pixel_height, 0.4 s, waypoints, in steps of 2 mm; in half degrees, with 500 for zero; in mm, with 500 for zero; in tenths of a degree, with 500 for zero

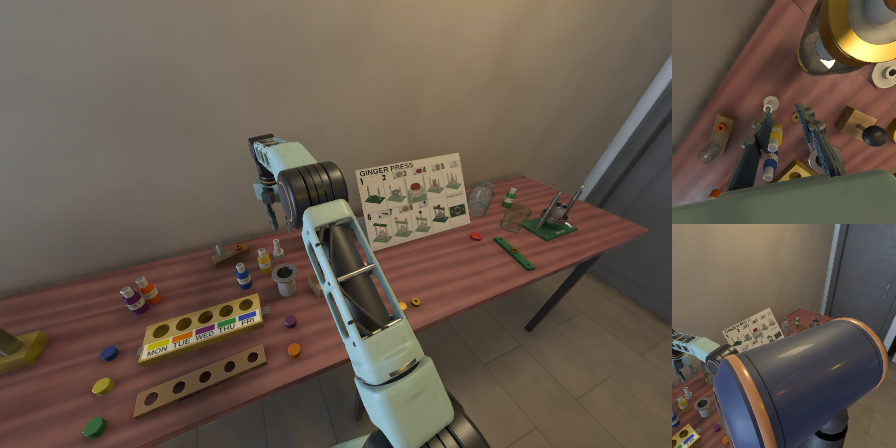R -186 505 666, 3 100 9, 97 -1 -22, 43. Base. Camera 1574, 0 60 80, 100 0 0

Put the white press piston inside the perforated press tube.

R272230516501500501499
